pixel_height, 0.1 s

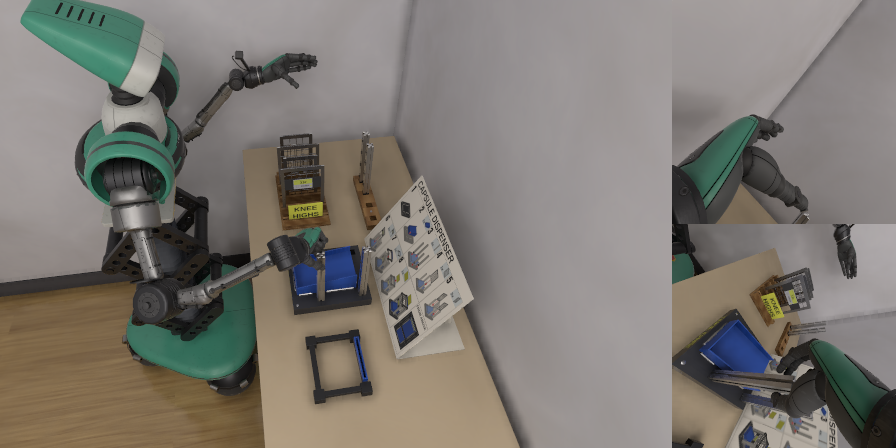R -16 995 755, 53 84 8, -15 0 99, 29, tips 14 24 125, 24 67 125, 7 68 126, -10 42 58, -22 40 53. L -78 834 1374, 90 5 -44, -43 29 -85, 96, tips 15 12 123, 21 -106 124, 4 -106 125, -13 -107 122, -28 -104 102. Base. Camera 1209, 2 75 66, 100 -3 0

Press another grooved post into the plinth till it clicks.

R318253235500500500502t501500500i500501500m500501500r500498505l501499504 L303071374 B500500500
